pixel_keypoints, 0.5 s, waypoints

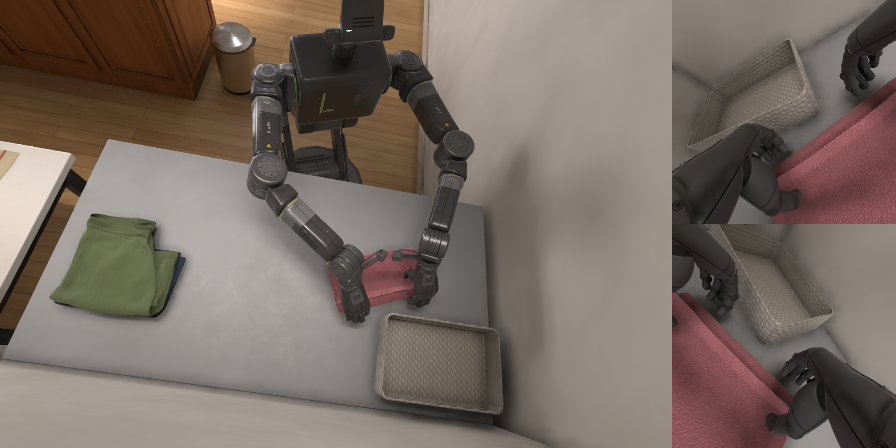R 58 233 991, -12 25 96, 40 90 -18, 56, tips 15 11 124, 21 82 125, 4 82 125, -12 83 122, -27 86 109. L 229 202 1027, -18 26 95, -15 -96 23, 56, tips 15 -11 124, 21 -82 125, 4 -82 125, -13 -83 121, -28 -85 110. Base. Camera 1039, 12 -37 -92

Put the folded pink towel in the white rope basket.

R524614526511596523522634522t500500500i500501500m500500500r500500500 L584593524t500500500i500500500m500500500r500500500l500500500 B500500500
